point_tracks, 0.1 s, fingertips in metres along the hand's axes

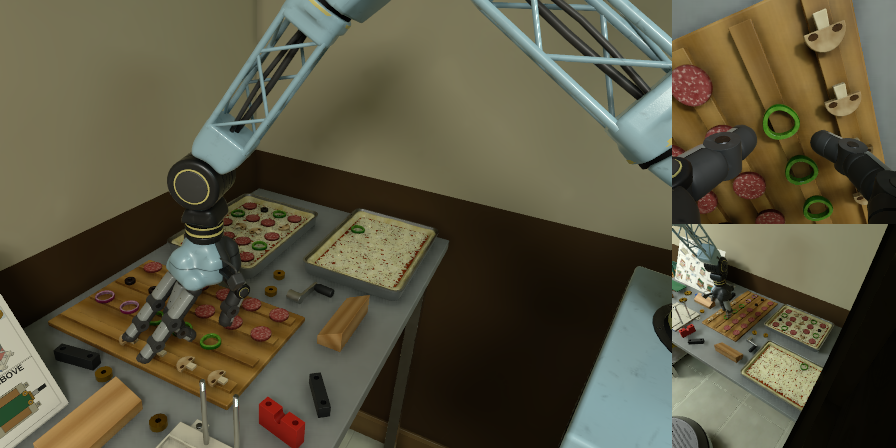R -227 175 863, -9 89 45, -75 23 -62, 46, tips 0 -36 176, 30 123 159, 0 33 178, -30 123 159. Camera 1515, 8 -88 -46
0: (204.8, 264.3, 0.809)
1: (223.2, 315.4, 0.883)
2: (189.3, 328.7, 0.843)
3 thumb: (0.000, -0.036, 0.176)
4 index: (0.030, 0.123, 0.159)
5 middle: (0.000, 0.033, 0.178)
6 ring: (-0.030, 0.123, 0.159)

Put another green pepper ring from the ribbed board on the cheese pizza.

0: (206.4, 269.5, 0.814)
1: (224.5, 319.8, 0.888)
2: (190.7, 333.3, 0.848)
3 thumb: (0.000, -0.035, 0.176)
4 index: (0.030, 0.125, 0.156)
6 ring: (-0.030, 0.125, 0.156)
